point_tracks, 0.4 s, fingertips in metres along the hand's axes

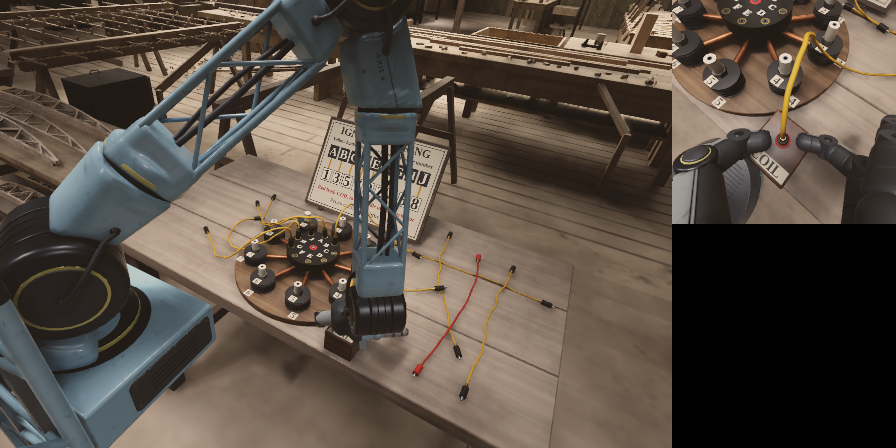R 31 219 903, -12 29 95, 99 1 13, 29, tips 0 -27 158, 30 123 159, 0 25 160, -30 123 159. Base. Camera 1621, 6 -82 -56
0: (357.7, 314.9, 0.789)
1: (337.8, 318.9, 0.900)
2: (358.8, 318.4, 0.906)
3 thumb: (0.000, -0.027, 0.158)
4 index: (0.030, 0.123, 0.159)
5 middle: (0.000, 0.025, 0.160)
6 ring: (-0.030, 0.123, 0.159)
base: (0.000, 0.000, 0.000)

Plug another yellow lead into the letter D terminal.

0: (355.2, 293.8, 0.811)
1: (337.6, 319.5, 0.901)
2: (358.5, 318.9, 0.907)
4 index: (0.030, 0.125, 0.157)
6 ring: (-0.030, 0.125, 0.156)
